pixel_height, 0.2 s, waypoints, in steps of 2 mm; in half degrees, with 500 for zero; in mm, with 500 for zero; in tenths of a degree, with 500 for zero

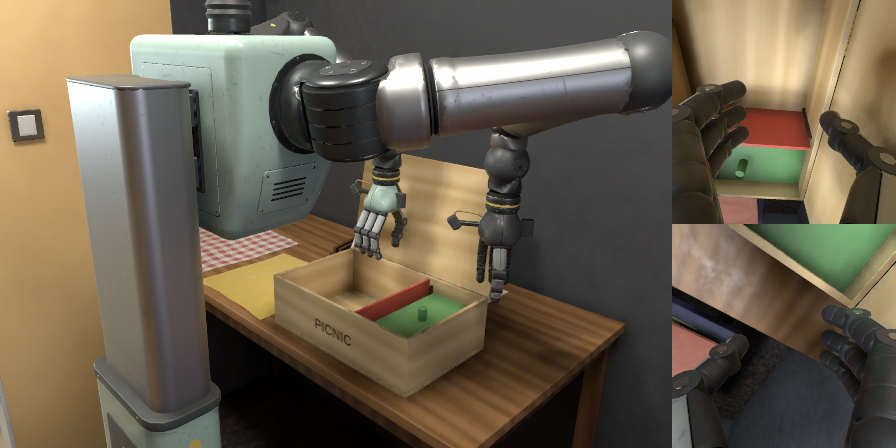R 300 446 961, -1 100 -1, 20 2 98, 65, tips 0 -42 145, 23 40 147, 0 41 147, -23 40 146. L 107 449 1175, -1 100 1, 72 0 69, 65, tips 0 42 145, 23 -41 146, 0 -41 147, -23 -40 146. Base. Camera 1437, 0 32 95, 100 0 0

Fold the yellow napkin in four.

R492282496500500500501i500500500m500500500r500500500 L381244494500500500501t500500500m500500500r500500500 B491524500
